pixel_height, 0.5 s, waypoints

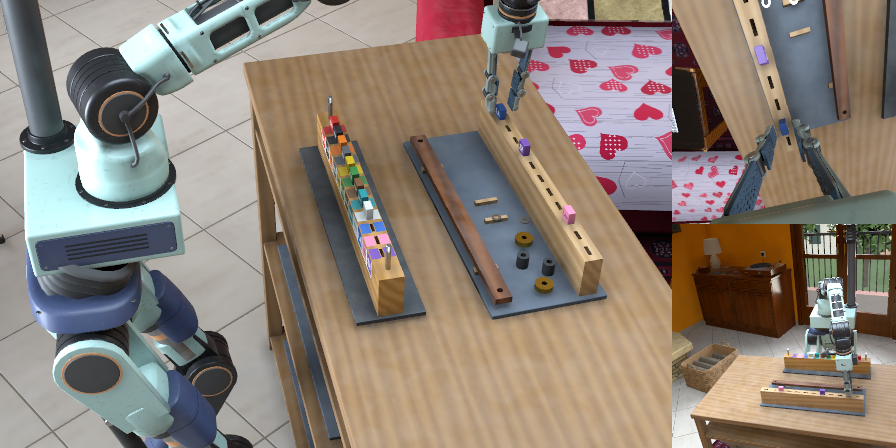R 283 1050 1625, -3 100 9, -97 -1 -23, 30. Base. Camera 1169, -1 63 77, 100 1 0

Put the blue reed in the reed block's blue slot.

R501104108502500499478 B500500500
